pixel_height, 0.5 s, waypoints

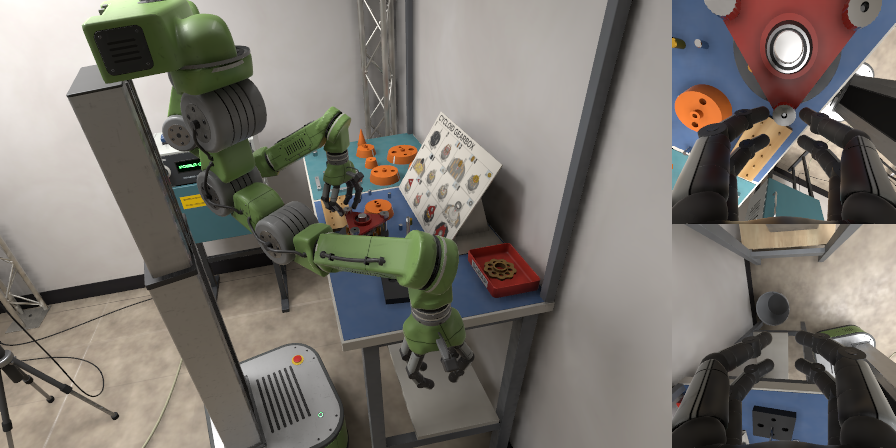R 110 628 454, 10 99 2, -98 10 -15, 25, tips 18 -20 146, 18 21 147, -18 21 147, -18 -20 147. L -46 642 1045, 0 100 0, -75 0 -66, 32, tips 18 24 146, 18 -24 147, -18 -25 146, -18 25 147. Base. Camera 759, -6 56 83, 99 11 0

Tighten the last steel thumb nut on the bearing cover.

R436369131500500500500i500500500m500500500r500500500 L343205117500504500476t500492500i500507500m500508500r500492500
